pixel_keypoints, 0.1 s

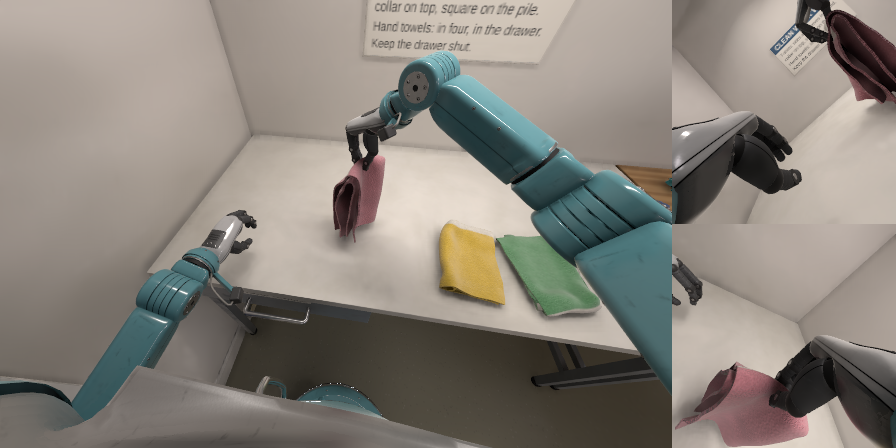R 55 -146 530, -1 62 78, -67 -58 45, 4, tips 12 29 124, 21 47 124, 3 49 126. L -216 23 560, 11 5 99, -14 99 -3, 24, tips 15 -27 124, 21 -66 125, 4 -66 125. Base. Head 10 50. Camera 1368, 0 -64 -77

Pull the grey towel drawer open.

R531326505527406507522401502t508540482i497477486m503486492 L383512501412523501414501500t500501500i500499500m500500500
